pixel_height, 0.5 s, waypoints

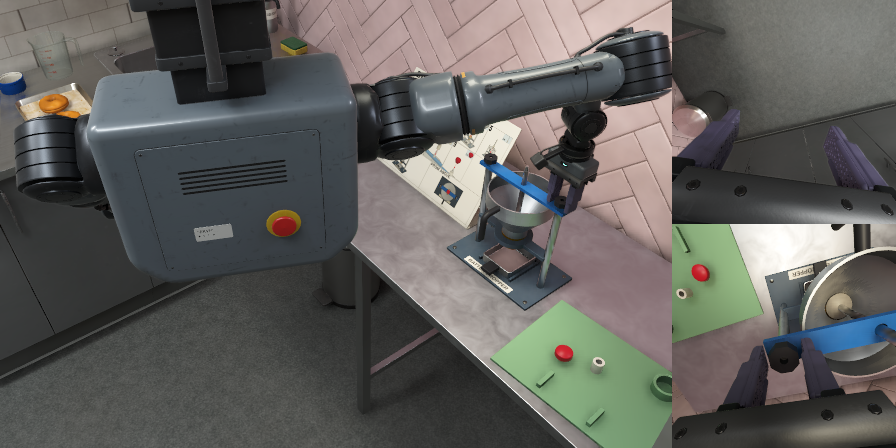R 461 883 1068, 0 100 0, -53 0 85, 39. L -467 927 1326, 0 100 0, -99 0 -17, 94. Base. Camera 1159, -2 66 75, 100 3 0

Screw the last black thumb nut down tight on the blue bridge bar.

R561200275500404500500 L164158232 B500500500
